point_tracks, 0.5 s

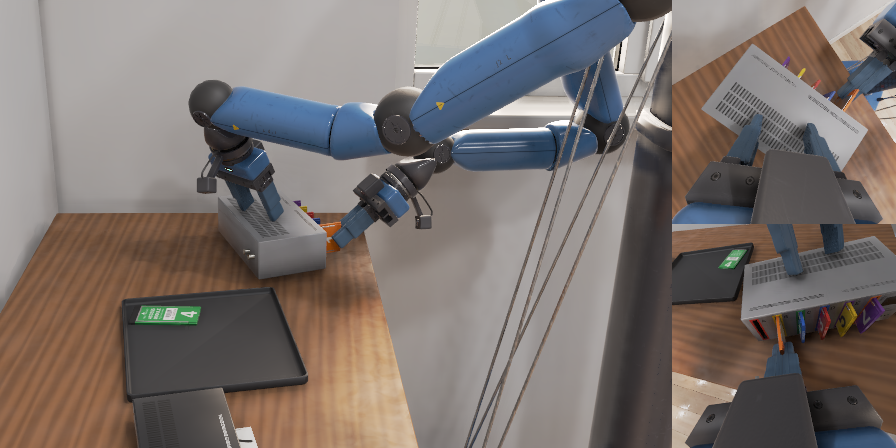R 6 22 1577, -75 66 -8, -41 -36 84, 4. L -130 -31 1563, 27 69 67, 77 26 -58, 60. Camera 660, 3 -92 -38
0: (390.1, 189.9, 1.586)
1: (341.4, 238.4, 1.567)
2: (335.8, 233.2, 1.587)
10: (235.1, 152.8, 1.482)
11: (276.3, 210.9, 1.539)
12: (242.7, 199.1, 1.586)

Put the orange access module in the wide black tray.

0: (421.5, 181.8, 1.609)
1: (374.0, 229.4, 1.591)
2: (368.9, 225.4, 1.608)
10: (235.7, 164.4, 1.490)
11: (276.6, 222.0, 1.546)
12: (243.1, 210.1, 1.593)
